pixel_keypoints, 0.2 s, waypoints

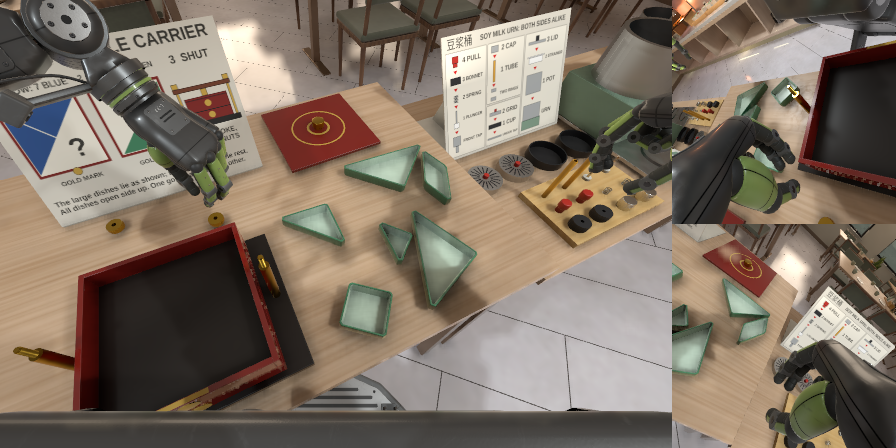R 372 -67 388, 0 58 81, -38 -75 54, 29, tips 15 25 124, 24 69 126, 6 68 125, -10 40 66, -21 39 60. L -204 -49 449, -5 56 83, -92 -36 18, 17, tips 15 -31 125, 23 -63 125, 6 -63 125, -10 -40 66, -22 -39 60. Base. Head 0 55. Camera 499, 0 -57 -82

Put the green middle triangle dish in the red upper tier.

R866292501797442501764405501t500500500i500501499r500500500l500500500 L359358513377442519394462507t500500500i500500500m500500500r500500500l500500500 B500500500
